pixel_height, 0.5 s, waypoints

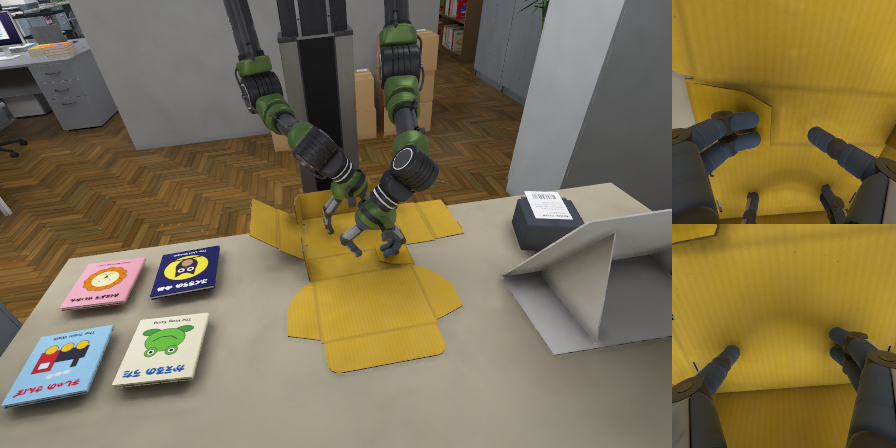R -7 577 757, -1 100 -1, -99 -1 -15, 100, tips 0 -59 145, 12 57 147, -12 59 147. L 36 579 631, -10 99 -2, -98 -10 -15, 46, tips 0 32 130, 12 -32 130, -12 -30 131. Base. Camera 595, -5 61 79, 100 8 0

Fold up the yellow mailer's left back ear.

R350226005500500502505t500496500i500503500m500498500 L372248035500500500518t500512515i500488516m500483517 B500500500
